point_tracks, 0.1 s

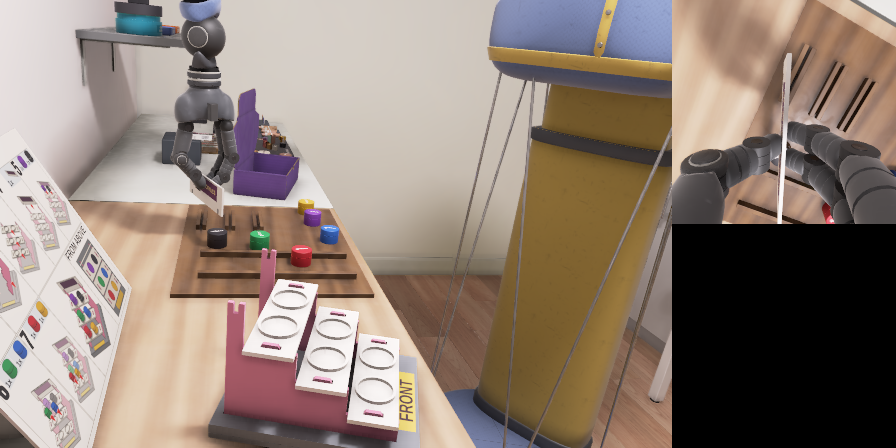R -253 -87 1038, -7 93 35, 84 -14 53, 0, tips 0 -11 176, 15 9 178, -15 9 178. Base. Camera 1198, 10 -94 -34
0: (204.0, 116.5, 0.996)
1: (200.1, 178.7, 1.033)
2: (210.1, 177.8, 1.043)
3: (0.000, -0.011, 0.176)
4: (0.015, 0.009, 0.178)
5: (-0.015, 0.009, 0.178)
base: (0.000, 0.000, 0.000)

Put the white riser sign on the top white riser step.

0: (207.8, 114.1, 0.938)
1: (204.1, 180.6, 0.973)
2: (213.0, 178.8, 0.988)
3: (0.000, 0.012, 0.163)
4: (0.015, -0.010, 0.168)
5: (-0.015, -0.009, 0.169)
base: (0.000, 0.000, -0.001)
